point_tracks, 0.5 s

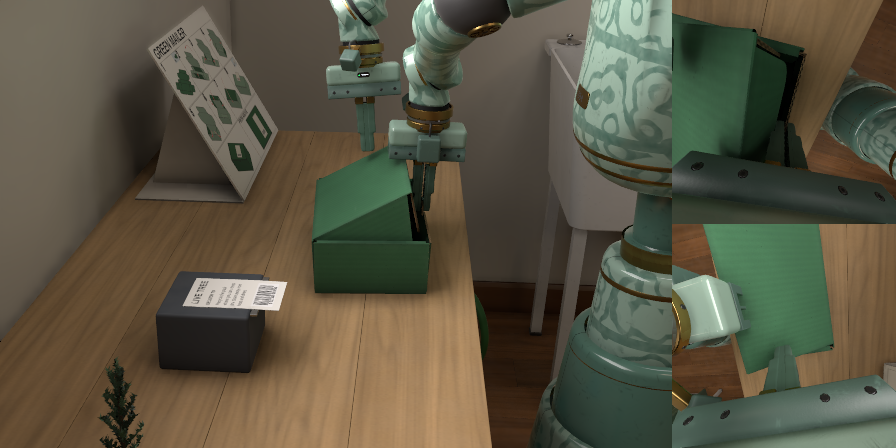R 49 -126 1466, 7 97 22, -100 7 2, 0. L 130 -34 1431, -4 92 39, 100 4 1, 3. Base. Camera 1391, 0 -92 -38
0: (361.5, 63.9, 1.439)
1: (372.9, 141.5, 1.465)
2: (360.0, 142.4, 1.466)
10: (427.1, 124.5, 1.384)
11: (428.0, 200.8, 1.431)
12: (413.2, 200.2, 1.431)
base: (0.000, 0.000, 0.000)

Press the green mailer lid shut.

0: (372.5, 79.5, 1.451)
1: (381.1, 156.7, 1.476)
2: (368.3, 157.1, 1.476)
10: (447.6, 120.5, 1.380)
11: (435.2, 197.4, 1.427)
12: (411.4, 191.2, 1.424)
